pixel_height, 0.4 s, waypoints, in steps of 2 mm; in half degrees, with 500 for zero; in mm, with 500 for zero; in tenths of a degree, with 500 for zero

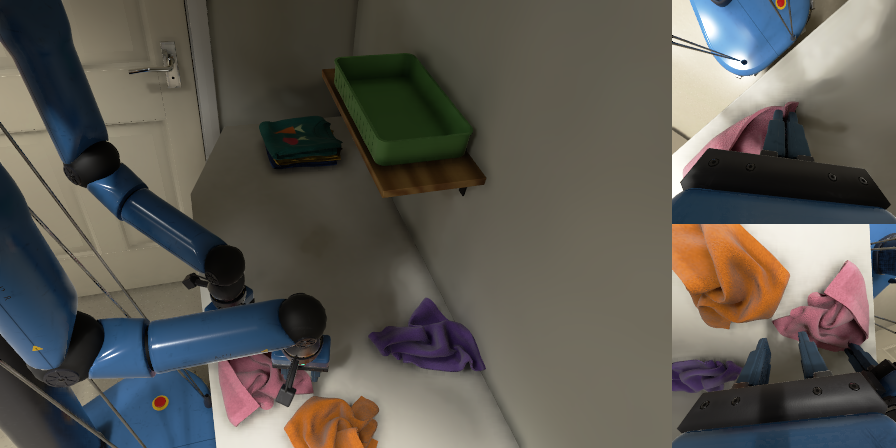R -4 850 478, 1 98 17, -100 0 5, 40. L -155 942 614, 0 100 0, 55 0 83, 7. Base. Camera 1759, 5 70 72, 100 -7 0

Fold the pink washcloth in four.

R300370455500500500500 L233332408500500500497 B500499500
